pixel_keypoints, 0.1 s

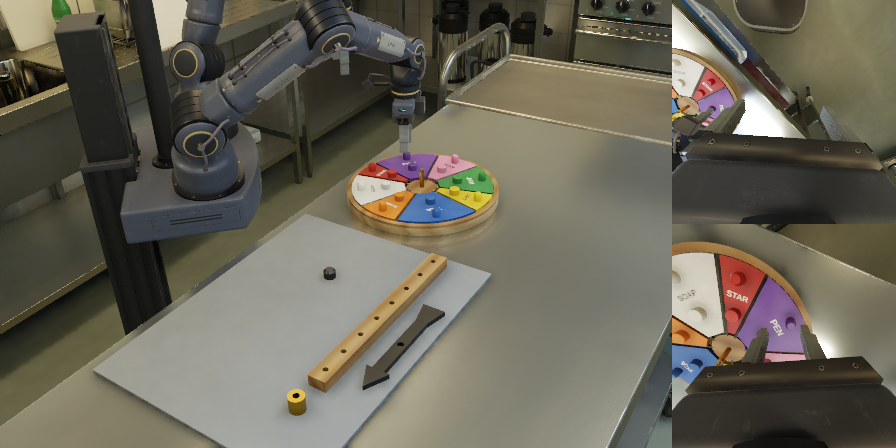R 167 -195 1721, 6 85 52, 21 -52 83, 46. L 11 -403 1784, 6 85 52, -17 -51 85, 110. Base. Camera 1666, -6 -85 -52

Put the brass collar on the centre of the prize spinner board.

R564306471562387472566369473 L501185500499245500508270500 B500500500
